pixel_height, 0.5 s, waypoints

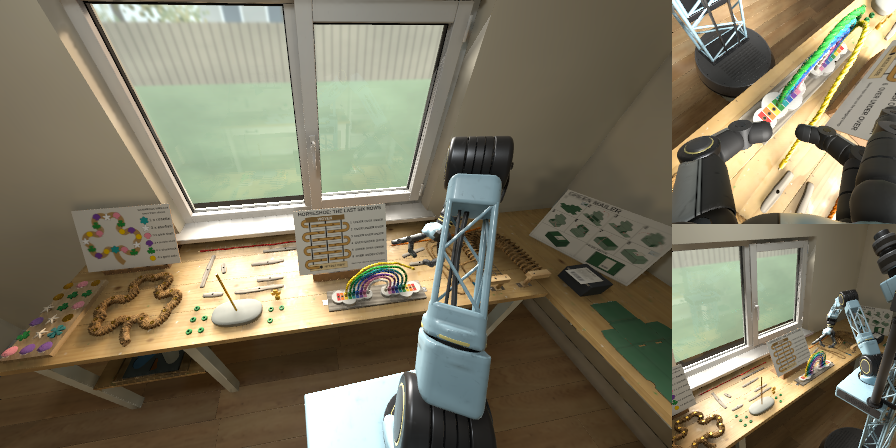R 354 737 633, -48 79 -38, -75 -15 65, 27, tips 0 -27 158, 30 123 159, 0 24 160, -30 125 157. Base. Camera 906, 0 65 76, 100 0 0

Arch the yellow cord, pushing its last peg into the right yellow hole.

R417258079503538501500t500499500i500503497m500500500r500500500 B500500500
